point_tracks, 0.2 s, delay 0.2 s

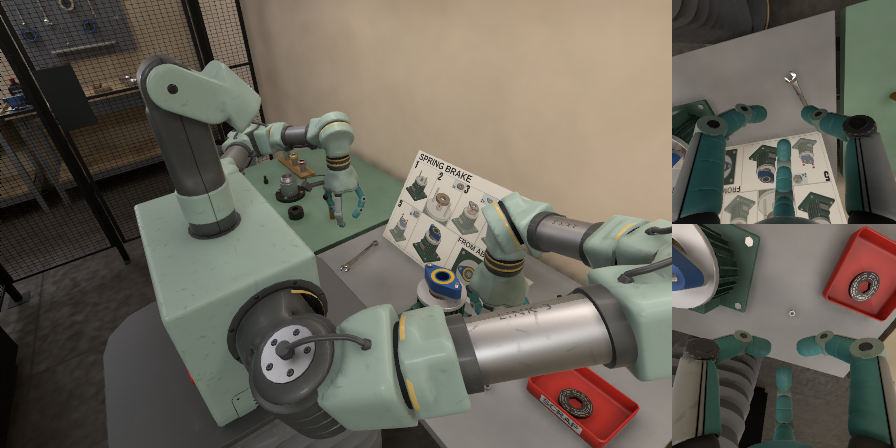R 291 191 705, 10 82 57, 35 50 -79, 31, tips 0 -24 132, 21 11 133, -20 12 133. L 23 -22 1015, 10 82 56, -74 -32 60, 44, tips 0 30 147, 26 -15 146, -26 -15 146. Base. Camera 758, -10 -82 -57
0: (498.9, 277.7, 0.637)
1: (480.5, 315.1, 0.725)
2: (498.8, 334.6, 0.685)
3: (0.000, -0.024, 0.132)
4: (0.021, 0.011, 0.133)
5: (-0.020, 0.012, 0.133)
10: (339.1, 175.4, 0.948)
11: (334.8, 211.4, 1.034)
12: (352.5, 218.6, 0.996)
13: (0.000, 0.030, 0.147)
14: (0.026, -0.015, 0.146)
15: (-0.026, -0.015, 0.146)
base: (0.000, 0.000, 0.000)

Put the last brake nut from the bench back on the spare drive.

0: (499.5, 320.2, 0.672)
1: (476.6, 359.1, 0.747)
2: (505.1, 363.1, 0.733)
3: (0.000, -0.025, 0.132)
4: (0.021, 0.012, 0.133)
5: (-0.021, 0.012, 0.133)
10: (339.2, 175.4, 0.948)
11: (334.8, 211.4, 1.034)
12: (352.6, 218.6, 0.996)
